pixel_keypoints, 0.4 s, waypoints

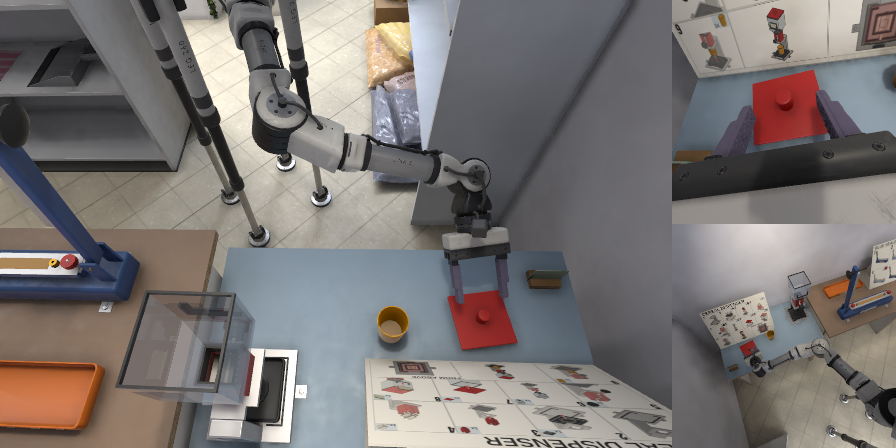R 277 133 750, 13 99 4, -99 13 -1, 73. Base. Camera 1525, -5 -51 -86

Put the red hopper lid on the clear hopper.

R638543508662631508627638509
